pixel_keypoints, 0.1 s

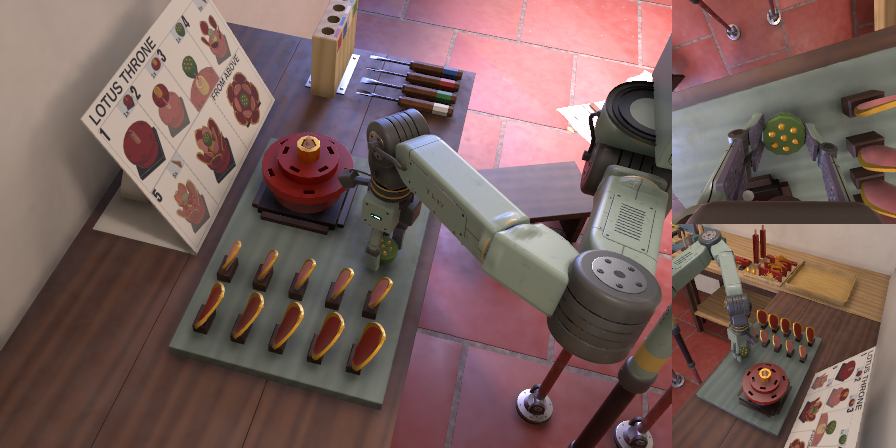R 76 40 1174, -4 64 76, -51 64 -57, 49. Base. Camera 971, 5 -64 -76

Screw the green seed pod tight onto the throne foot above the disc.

R551451492552507491536544494 B500500500
